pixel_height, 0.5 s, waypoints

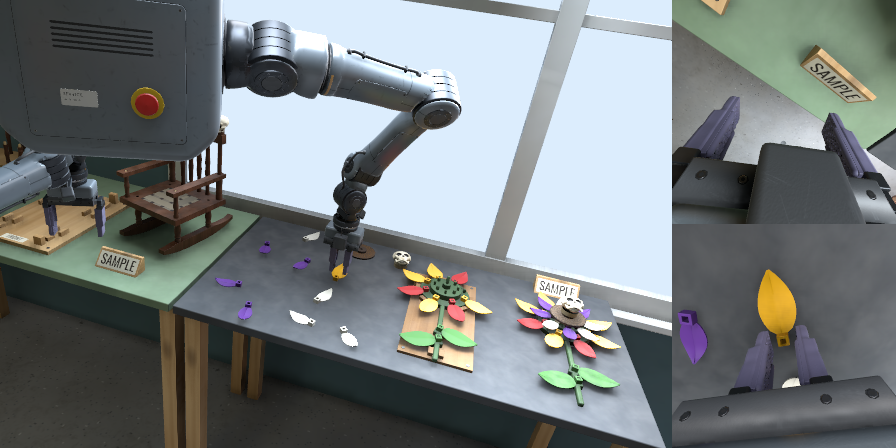R 98 702 1145, 0 100 0, 96 0 -29, 27. L -542 616 1046, 0 100 0, 98 0 17, 94. Base. Camera 739, 6 45 89, 99 -13 0

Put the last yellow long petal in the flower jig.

R337269026500501500500 L077228123500500500500 B500500500
